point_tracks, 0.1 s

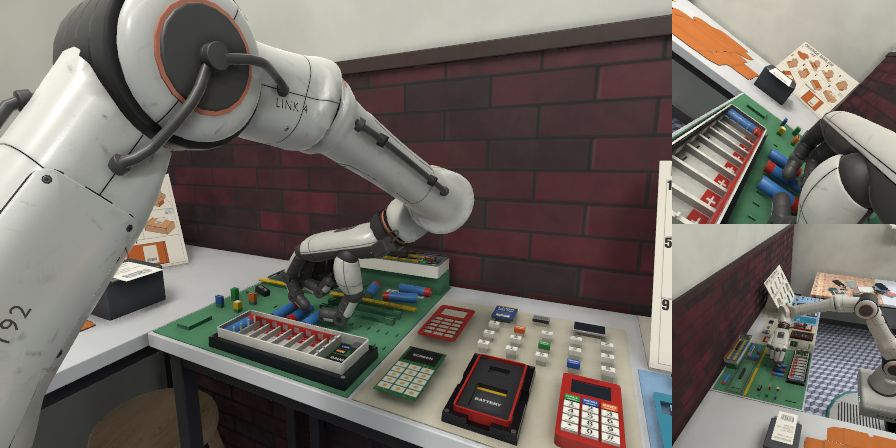R -37 156 716, -22 92 34, -83 -36 43, 7, tips 24 47 154, 25 88 157, 9 62 105, -14 57 94, -30 56 84. Base. Camera 309, -3 -98 -20
0: (328.1, 251.4, 0.676)
1: (319.4, 317.6, 0.710)
2: (306.9, 310.6, 0.722)
3: (0.024, 0.047, 0.154)
4: (0.025, 0.088, 0.157)
5: (0.009, 0.062, 0.105)
6: (-0.014, 0.057, 0.094)
7: (-0.030, 0.056, 0.084)
base: (0.000, 0.000, 0.000)

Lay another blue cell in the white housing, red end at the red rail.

0: (328.9, 257.2, 0.679)
1: (320.4, 322.7, 0.714)
2: (307.8, 315.6, 0.726)
3: (0.024, 0.046, 0.154)
7: (-0.030, 0.055, 0.084)
